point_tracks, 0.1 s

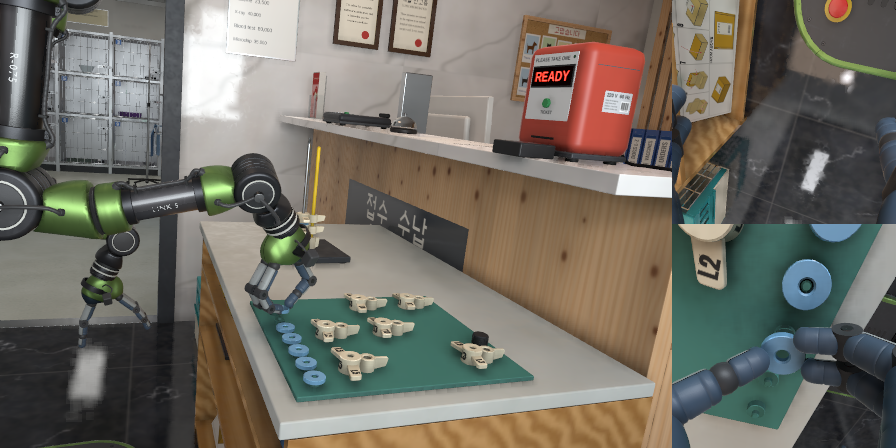R -95 149 927, -9 97 20, -73 7 -68, 17, tips 0 -18 129, 12 14 130, -12 18 130. L -534 260 1292, 13 94 31, -89 24 -38, 126, tips 0 75 145, 12 -74 147, -12 -74 147. Base. Camera 1118, 9 -97 -21
0: (285.1, 241.9, 0.902)
1: (288.3, 307.0, 0.939)
2: (271.4, 310.9, 0.914)
3: (0.000, -0.018, 0.129)
4: (0.012, 0.014, 0.130)
5: (-0.012, 0.018, 0.130)
10: (100.9, 285.6, 1.255)
11: (81.5, 340.6, 1.264)
12: (145.0, 321.2, 1.320)
13: (0.000, 0.075, 0.145)
14: (0.012, -0.074, 0.147)
15: (-0.012, -0.074, 0.147)
base: (0.000, 0.000, 0.000)

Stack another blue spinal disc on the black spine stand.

0: (288.5, 211.6, 0.916)
1: (288.5, 277.4, 0.949)
2: (279.2, 279.5, 0.933)
3: (0.000, -0.015, 0.128)
4: (0.012, 0.013, 0.130)
5: (-0.012, 0.015, 0.129)
10: (100.9, 285.6, 1.255)
11: (81.5, 340.6, 1.265)
12: (145.0, 321.2, 1.320)
